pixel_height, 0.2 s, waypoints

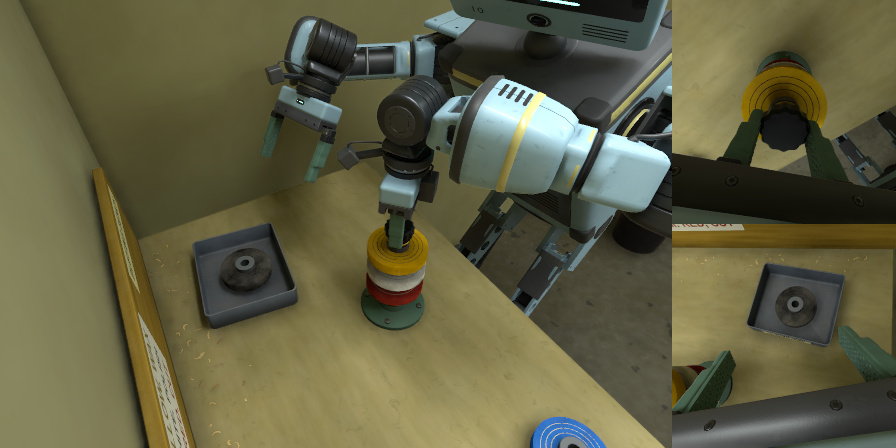R -99 445 646, -39 82 -42, -72 1 69, 110. L 88 479 501, 0 100 0, 36 0 93, 44. Camera 675, -2 68 73, 100 3 0

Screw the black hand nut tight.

R287161230 L398228195499557501490
